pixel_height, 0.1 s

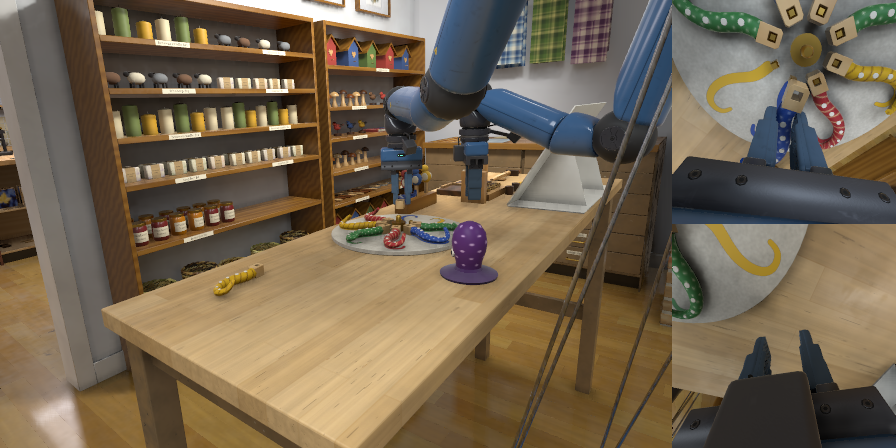R 318 210 1031, 0 100 0, 15 0 99, 34. L 148 216 1035, 0 100 0, -99 0 11, 18. Base. Camera 285, -1 25 97, 100 5 0

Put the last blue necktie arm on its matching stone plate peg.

R472192075 L401200064500500500482 B500500500
